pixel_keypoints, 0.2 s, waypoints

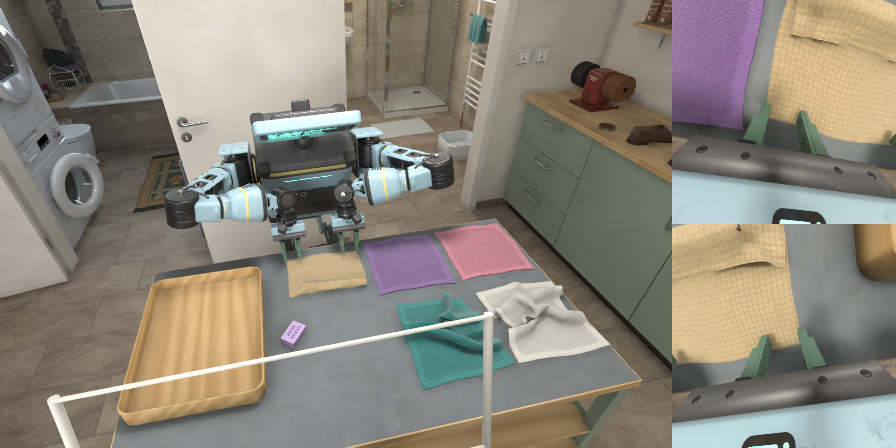R -150 113 1334, 10 94 33, -98 15 -13, 38. L 48 86 1358, 9 94 34, -98 14 -13, 38. Base. Camera 910, -4 -80 -60

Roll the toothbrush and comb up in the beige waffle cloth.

R451501502464547502447552502 L510490502 B500500500
